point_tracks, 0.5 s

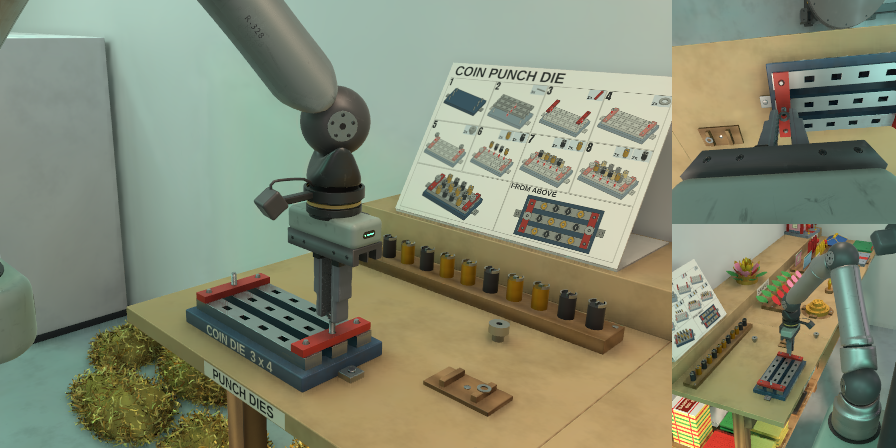R -5 101 784, -2 96 29, -69 -22 69, 15. Base. Camera 405, 1 -96 -29
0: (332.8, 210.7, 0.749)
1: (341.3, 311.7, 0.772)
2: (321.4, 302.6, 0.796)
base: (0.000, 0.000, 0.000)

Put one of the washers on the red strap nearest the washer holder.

0: (332.2, 215.8, 0.750)
1: (336.9, 314.4, 0.779)
2: (325.4, 309.0, 0.793)
